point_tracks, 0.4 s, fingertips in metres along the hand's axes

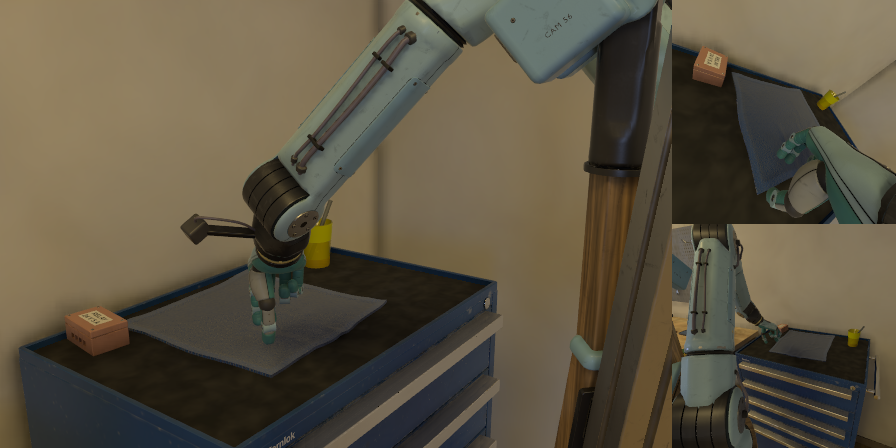R -96 138 950, 0 96 29, -19 -29 94, 42, tips 15 18 124, 24 75 125, 6 76 125, -10 41 66, -21 39 59. Camera 449, -1 -97 -26
0: (262.8, 240.3, 0.915)
1: (267.6, 333.1, 0.921)
2: (263.5, 313.9, 0.979)
3 thumb: (0.015, 0.018, 0.124)
4 index: (0.024, 0.075, 0.125)
5 middle: (0.006, 0.076, 0.125)
6 ring: (-0.010, 0.041, 0.066)
7 little: (-0.021, 0.039, 0.059)

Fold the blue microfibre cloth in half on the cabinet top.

0: (263.4, 244.5, 0.917)
1: (268.2, 337.1, 0.923)
2: (264.0, 317.5, 0.982)
3 thumb: (0.015, 0.018, 0.125)
4 index: (0.024, 0.074, 0.125)
6 ring: (-0.010, 0.040, 0.065)
7 little: (-0.022, 0.040, 0.058)
